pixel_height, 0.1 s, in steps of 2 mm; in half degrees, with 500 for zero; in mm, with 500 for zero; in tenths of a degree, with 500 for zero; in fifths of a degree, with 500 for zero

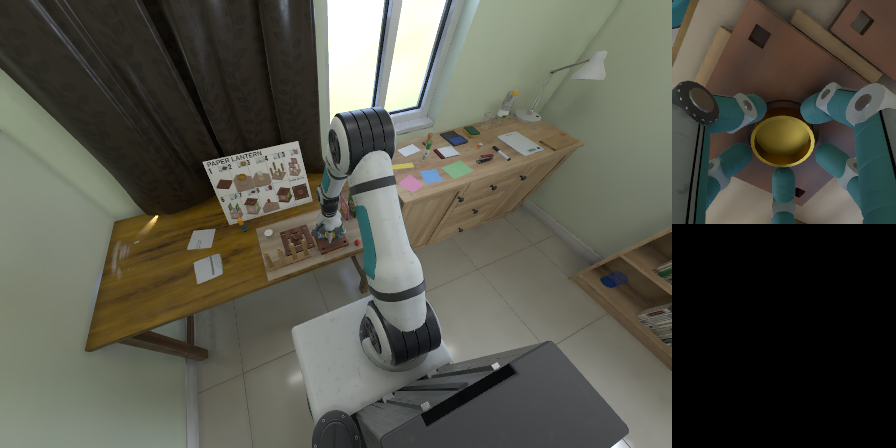R -26 822 559, 0 100 0, -3 0 100, 49, tips 0 -34 147, 31 -10 146, 19 26 146, -19 26 146, -31 -10 146. Base. Head -22 53. Camera 1621, 0 80 60, 100 0 0

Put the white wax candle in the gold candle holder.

R327230411500500500502t500500500i501500501m500501501r499502501l499500501 B500500500
